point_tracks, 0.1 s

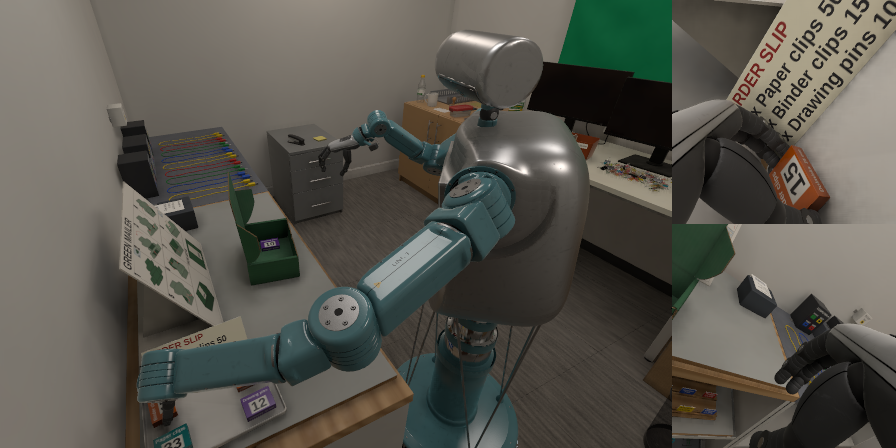R -10 -190 1250, -24 81 54, -96 -26 -4, 50, tips 14 14 124, 21 79 126, 4 79 125. L -337 350 692, -20 89 42, 54 45 -71, 56, tips 16 -11 124, 21 -82 125, 4 -82 125. Base. Camera 1493, -1 -84 -54
0: (340.6, 137.1, 1.185)
1: (341.7, 171.7, 1.251)
2: (322.4, 166.4, 1.248)
3: (0.014, 0.014, 0.124)
4: (0.021, 0.079, 0.126)
5: (0.004, 0.079, 0.125)
10: (161.5, 357.6, 0.642)
11: (165.9, 419.0, 0.665)
12: (158.3, 387.3, 0.719)
13: (0.016, -0.011, 0.124)
14: (0.021, -0.082, 0.125)
15: (0.004, -0.082, 0.125)
base: (0.000, 0.000, 0.000)

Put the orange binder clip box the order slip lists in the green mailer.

0: (340.6, 137.1, 1.185)
1: (341.7, 171.7, 1.251)
2: (322.3, 166.4, 1.248)
3: (0.015, 0.014, 0.124)
4: (0.022, 0.080, 0.125)
10: (161.7, 357.7, 0.642)
11: (165.1, 415.6, 0.671)
12: (159.1, 391.0, 0.713)
13: (0.015, -0.022, 0.123)
14: (0.021, -0.077, 0.124)
15: (0.004, -0.080, 0.125)
